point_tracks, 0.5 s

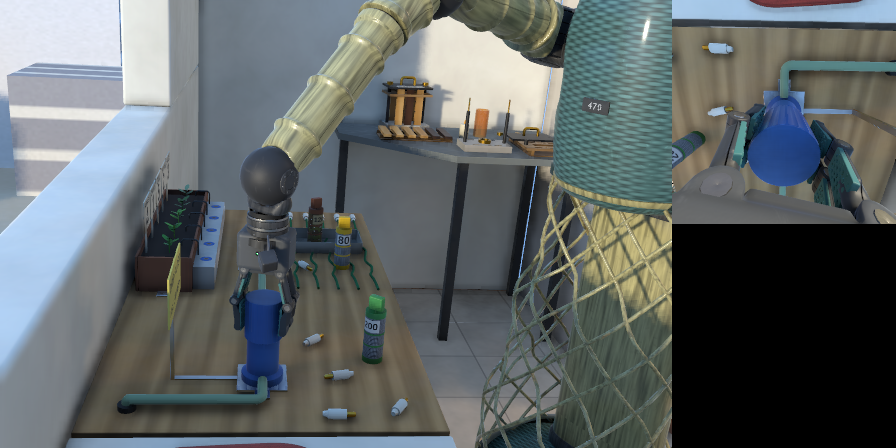R -113 147 1155, -7 94 33, -98 -12 15, 58. Camera 633, 6 -94 -33
0: (265.8, 245.1, 1.115)
1: (287.2, 319.6, 1.149)
2: (239.5, 312.8, 1.160)

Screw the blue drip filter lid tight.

0: (267.3, 236.3, 1.114)
1: (297.4, 313.9, 1.141)
2: (230.4, 303.1, 1.160)
